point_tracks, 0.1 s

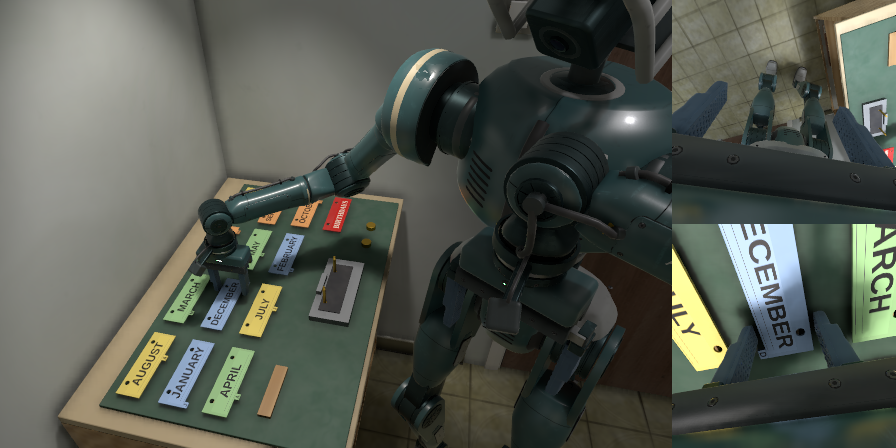R -246 148 1141, 3 78 63, -97 -12 20, 59. L 173 127 509, 2 77 64, -71 -44 55, 110. Base. Camera 862, -2 -77 -64
0: (221.6, 247.8, 1.065)
1: (246.2, 288.5, 1.133)
2: (214.8, 283.4, 1.148)
10: (527.4, 261.5, 0.433)
11: (448.2, 310.8, 0.545)
12: (560.2, 382.5, 0.473)
base: (0.000, 0.000, 0.000)

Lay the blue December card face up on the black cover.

0: (222.0, 247.9, 1.065)
1: (243.8, 288.1, 1.134)
2: (217.9, 284.0, 1.147)
10: (527.5, 261.8, 0.433)
11: (448.3, 311.0, 0.545)
12: (560.4, 382.7, 0.473)
